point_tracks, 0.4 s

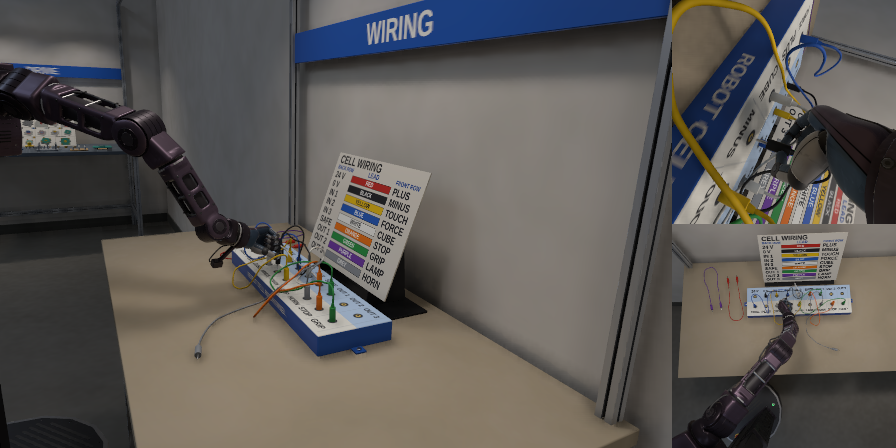R -139 83 1255, 87 49 8, 5 -24 97, 2, tips 14 28 90, 15 48 92, 6 38 52, -8 36 46, -18 36 43. Base. Camera 481, 3 -97 -25
0: (239.9, 232.4, 1.246)
1: (280.4, 256.6, 1.244)
2: (281.8, 253.9, 1.266)
3: (0.014, 0.028, 0.090)
4: (0.015, 0.048, 0.092)
5: (0.006, 0.038, 0.052)
6: (-0.008, 0.036, 0.046)
7: (-0.018, 0.036, 0.043)
base: (0.000, 0.000, 0.000)

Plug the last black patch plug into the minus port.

0: (240.1, 234.5, 1.247)
1: (280.6, 258.5, 1.247)
2: (281.8, 256.1, 1.267)
3: (0.015, 0.038, 0.087)
4: (0.017, 0.039, 0.087)
5: (0.006, 0.038, 0.053)
6: (-0.009, 0.036, 0.047)
